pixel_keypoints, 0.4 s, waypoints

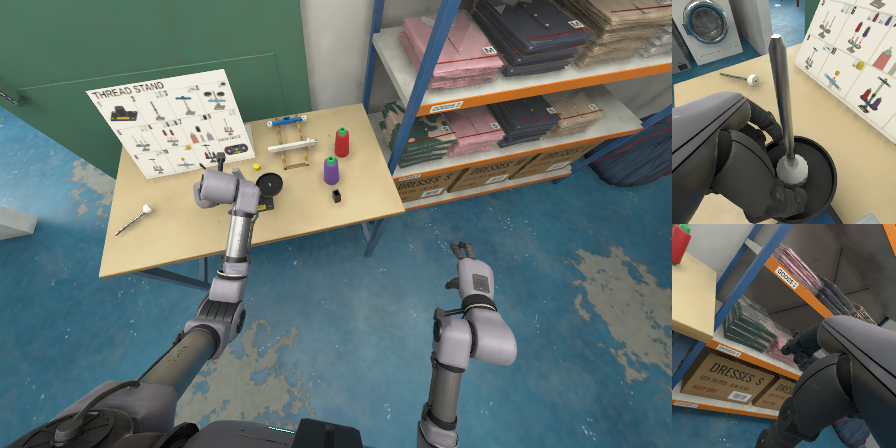R 326 118 624, 13 -1 99, 19 -98 -4, 96, tips 15 -12 123, 26 105 124, 5 106 125, -11 40 66, -27 38 59. L -371 -109 729, 7 -8 99, 99 -9 -8, 24, tips 15 -19 124, 23 -74 125, 5 -44 74, -11 -40 66, -27 -38 59. Base. Head 9 67. Camera 739, 0 -40 -92

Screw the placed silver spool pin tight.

R635577500611591500619531500t500500501i500500500m500500500r500500499l500500500 L373441505393445508383453498t500495500i500503500m500500500r500500500l500499499 B500500500
